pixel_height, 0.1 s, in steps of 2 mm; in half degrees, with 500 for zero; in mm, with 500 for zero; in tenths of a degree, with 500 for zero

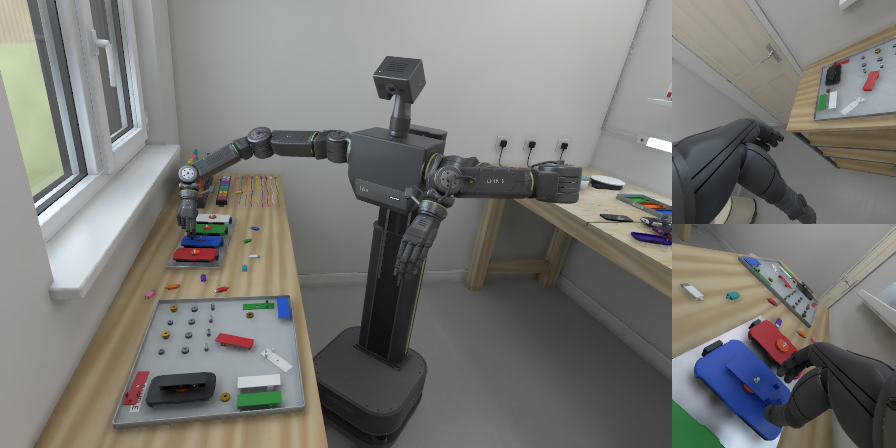R -465 658 1282, 0 100 0, 17 0 -98, 38, tips 13 14 105, 20 64 106, 5 65 106, -8 34 56, -18 33 50. L 203 442 781, 0 100 0, 58 0 82, 81, tips 13 10 103, 18 -89 104, 3 -90 105, -11 -90 102, -24 -88 86. Base. Camera 1525, 3 42 91, 100 -8 0

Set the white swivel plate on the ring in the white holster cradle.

R191224446500500500501t500499500i500501500m500501500r500500499l500500500 L408263541500500500500 B500500500
